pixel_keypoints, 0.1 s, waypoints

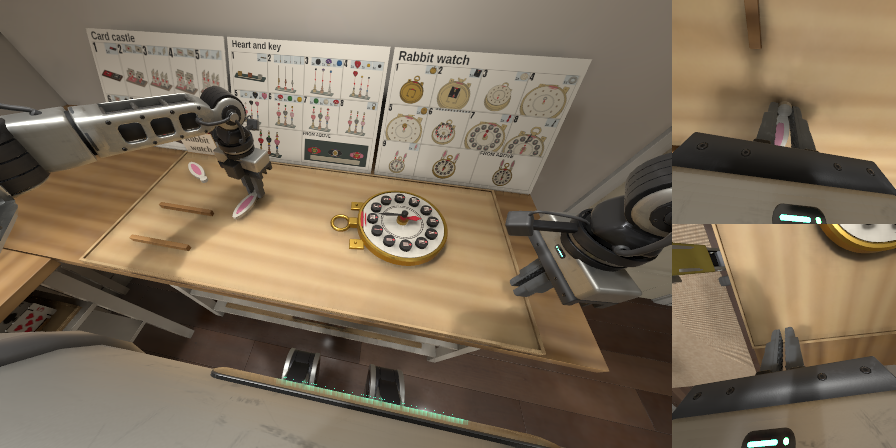R 301 100 361, 0 60 80, 9 -80 60, 6. L -207 -86 577, 0 60 80, 92 31 -23, 18. Base. Head 10 53. Camera 439, 0 -60 -80

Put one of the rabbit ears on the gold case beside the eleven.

R752533501688604496680577504 L410377466429442475422439469 B500500500 E499499
